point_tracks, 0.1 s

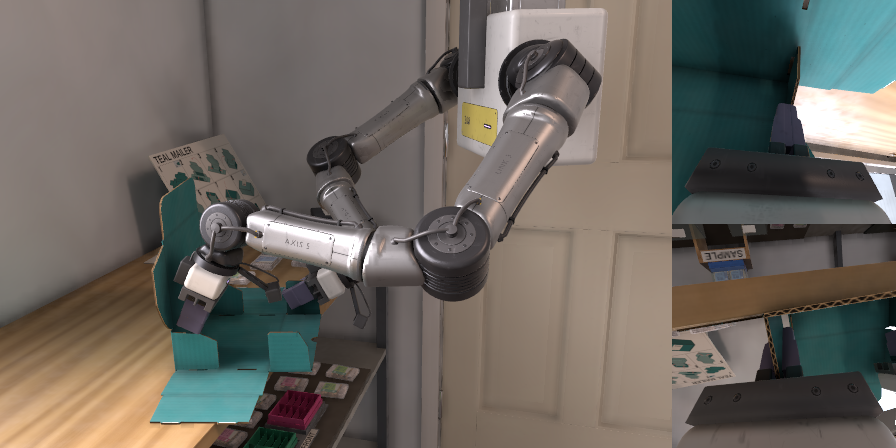R -82 138 1217, -87 46 17, -5 26 -96, 3. L -226 152 1000, -41 88 26, -8 25 -96, 0. Base. Camera 483, -2 -97 -26
0: (346.7, 267.3, 1.196)
1: (292.4, 293.6, 1.228)
2: (290.9, 298.0, 1.206)
10: (218.2, 254.3, 0.969)
11: (188.7, 323.1, 0.991)
12: (192.5, 318.0, 1.010)
base: (0.000, 0.000, 0.000)

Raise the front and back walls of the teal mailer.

0: (346.0, 267.6, 1.196)
1: (291.8, 293.5, 1.229)
2: (290.3, 297.5, 1.209)
10: (218.0, 256.5, 0.971)
11: (188.9, 325.2, 0.993)
12: (192.6, 320.0, 1.013)
